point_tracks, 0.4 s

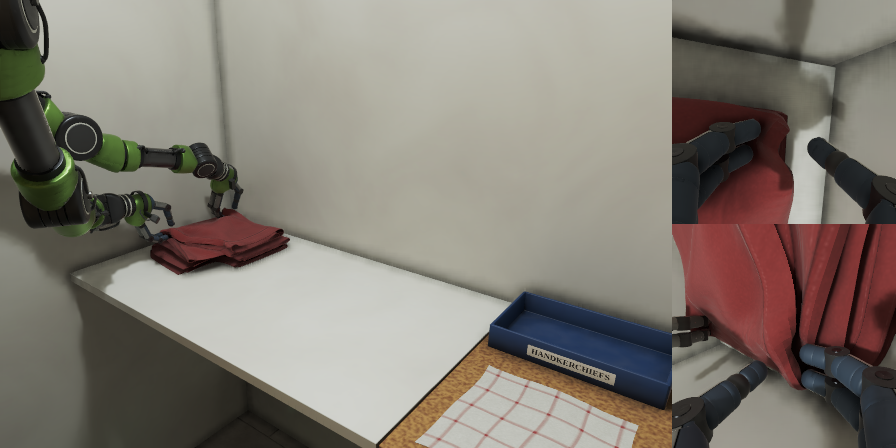R -476 14 1472, 35 46 82, -46 84 -28, 26, tips 0 -22 146, 12 21 147, -12 21 147. L -336 -46 1641, -3 74 67, 61 -52 60, 40, tips 0 28 146, 12 -27 146, -12 -32 147. Base. Camera 588, -1 -94 -34
0: (136.1, 207.0, 1.374)
1: (168.8, 221.0, 1.479)
2: (159.7, 234.9, 1.466)
3: (0.000, -0.022, 0.146)
4: (0.012, 0.021, 0.147)
5: (-0.012, 0.021, 0.147)
10: (222.8, 177.5, 1.560)
11: (234.1, 203.5, 1.659)
12: (219.9, 213.2, 1.623)
13: (0.000, 0.028, 0.146)
14: (0.012, -0.027, 0.146)
15: (-0.012, -0.032, 0.147)
base: (0.000, 0.000, 0.000)

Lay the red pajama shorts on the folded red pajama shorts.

0: (133.1, 207.3, 1.362)
1: (165.5, 221.1, 1.468)
2: (155.7, 235.5, 1.455)
3: (0.000, -0.023, 0.146)
5: (-0.012, 0.022, 0.147)
10: (222.9, 177.6, 1.561)
11: (234.8, 203.0, 1.661)
12: (220.0, 213.4, 1.623)
13: (0.000, 0.029, 0.146)
14: (0.012, -0.028, 0.146)
15: (-0.012, -0.033, 0.147)
